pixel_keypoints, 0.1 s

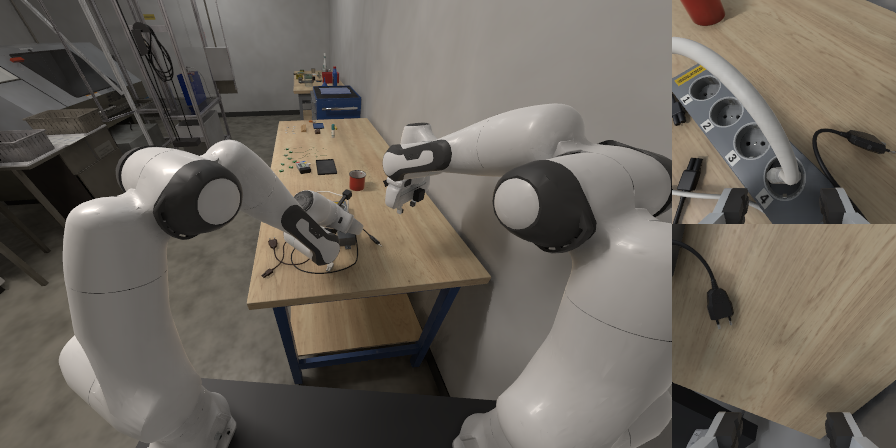R 256 -63 881, 5 82 57, 78 -39 49, 58. L 28 -8 920, 43 19 88, 79 39 -47, 50. Camera 666, 0 -78 -63

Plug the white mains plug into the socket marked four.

R573426500 L487478458511496462495485464
